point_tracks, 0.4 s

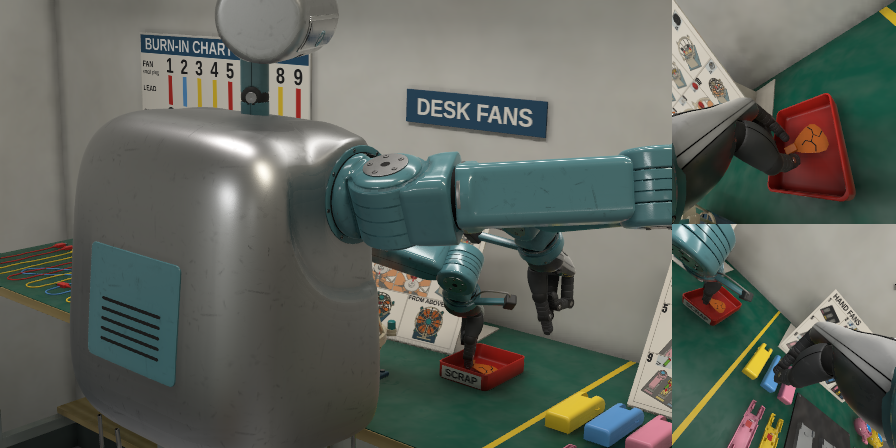R 317 148 1484, -1 97 23, 67 -17 72, 0, tips 10 40 125, 17 48 125, 7 43 74. L 242 241 1788, -1 97 24, -21 23 -95, 14, tips 14 -27 124, 15 -67 126, 7 -44 73. Base. Camera 1478, 1 -97 -23
0: (551.4, 244.5, 1.456)
1: (543.1, 323.6, 1.477)
2: (550.0, 320.4, 1.491)
3: (0.010, 0.040, 0.125)
4: (0.017, 0.048, 0.125)
5: (0.007, 0.043, 0.074)
10: (471.6, 293.1, 1.760)
11: (468.1, 359.9, 1.772)
12: (469.6, 353.2, 1.805)
13: (0.014, -0.027, 0.124)
14: (0.015, -0.067, 0.126)
15: (0.007, -0.044, 0.073)
base: (0.000, 0.000, 0.000)

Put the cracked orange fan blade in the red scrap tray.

0: (551.6, 244.5, 1.456)
1: (543.2, 323.6, 1.477)
2: (550.1, 320.4, 1.491)
3: (0.015, 0.043, 0.124)
4: (0.017, 0.050, 0.125)
10: (471.7, 270.1, 1.748)
11: (468.2, 337.6, 1.760)
12: (469.7, 331.2, 1.793)
13: (0.015, -0.026, 0.124)
14: (0.015, -0.067, 0.125)
15: (0.006, -0.044, 0.074)
